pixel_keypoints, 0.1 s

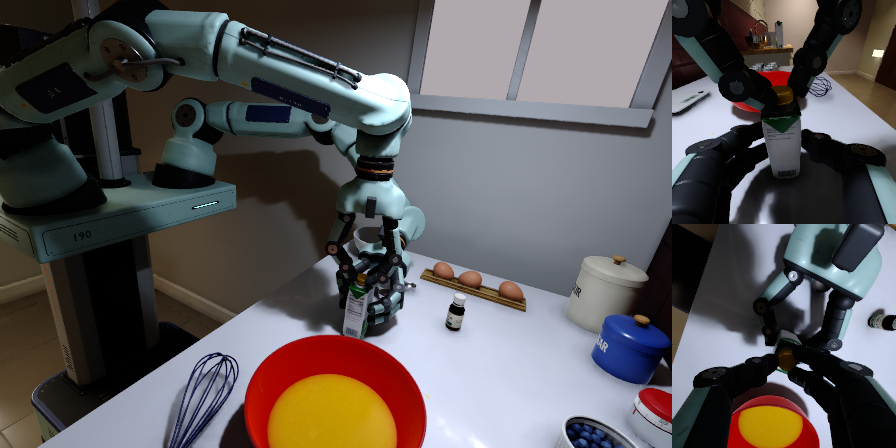R 47 89 583, -8 94 34, 99 11 -7, 14, tips 0 -18 176, 15 20 178, -15 16 177. L 47 156 617, -45 57 -69, -89 -23 39, 34, tips 0 28 176, 15 -28 178, -15 -28 178. Camera 407, 9 -94 -34

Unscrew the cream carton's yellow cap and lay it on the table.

R533478499519572491530571505t500519491i500480492m500487495 L545558500514614496532624505t500481494i500516495m500515496
